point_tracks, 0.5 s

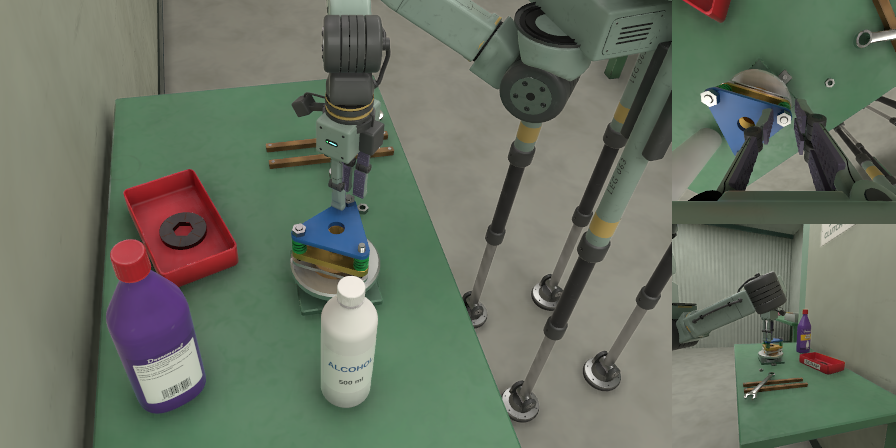R 14 -49 968, -2 68 73, 53 -61 59, 27. Base. Camera 816, 2 -68 -73
0: (347.4, 125.4, 0.880)
1: (336.2, 199.0, 0.954)
2: (352.9, 180.4, 0.982)
base: (0.000, 0.000, 0.000)

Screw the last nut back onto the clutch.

0: (353.7, 99.0, 0.872)
1: (346.1, 176.7, 0.944)
2: (354.6, 156.0, 0.975)
